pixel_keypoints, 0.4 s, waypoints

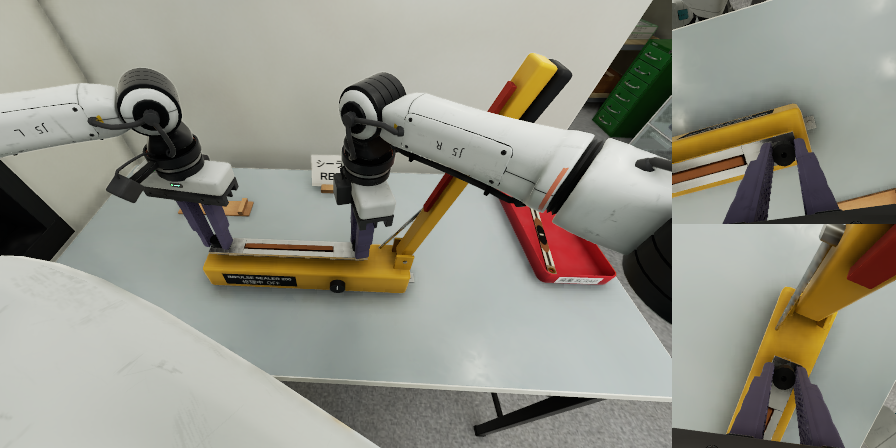R 43 37 524, 0 66 75, 18 74 -65, 24. L -220 29 534, 0 66 75, -98 -13 12, 25. Base. Head 29 48. Camera 524, 0 -66 -75

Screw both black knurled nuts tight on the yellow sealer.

R527457498529512504515546494 L357449499375509520387535478 B500500500 E500500
